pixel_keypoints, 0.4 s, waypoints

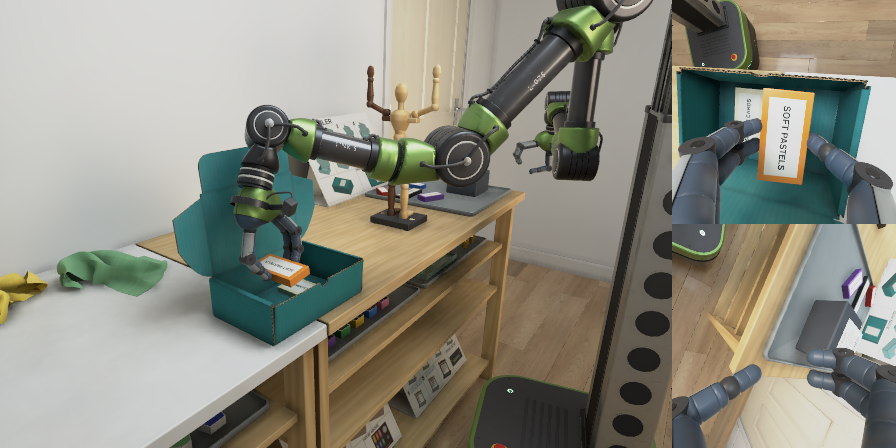R 645 -192 1581, -59 71 38, -80 -57 -17, 42, tips 0 -30 129, 12 29 131, -12 29 130. L -103 73 821, 26 89 37, -60 45 -66, 45, tips 0 31 145, 12 -31 146, -12 -31 146. Base. Camera 436, -1 -95 -32

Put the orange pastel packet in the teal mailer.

R711375501690422500679408501t500500500i500501500m500500500 L428520554431619539450602530t500486497i500513497m500513497 B500500500
